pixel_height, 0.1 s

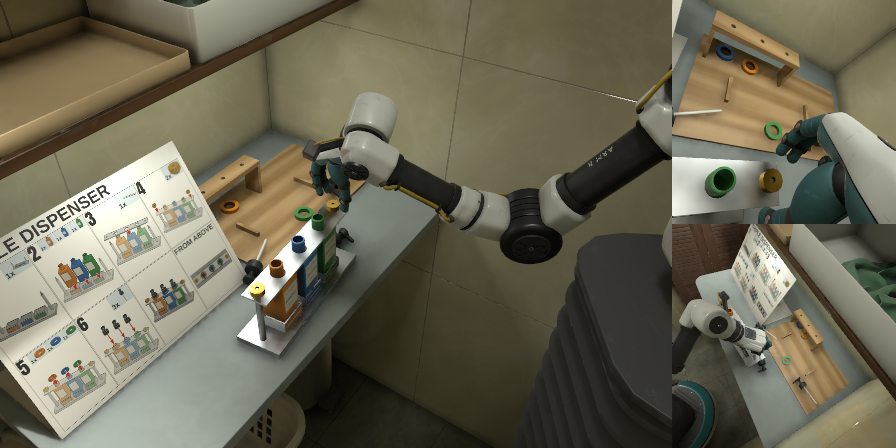R -5 650 879, 4 100 -3, -54 5 84, 54, tips 14 12 125, 24 81 125, 7 81 125, -10 40 66, -22 39 60. Base. Camera 808, 0 63 77, 100 0 0

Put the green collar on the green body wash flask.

R334191160497487491501t500499500i500501500m499500500r500500499l500500500 B500500500
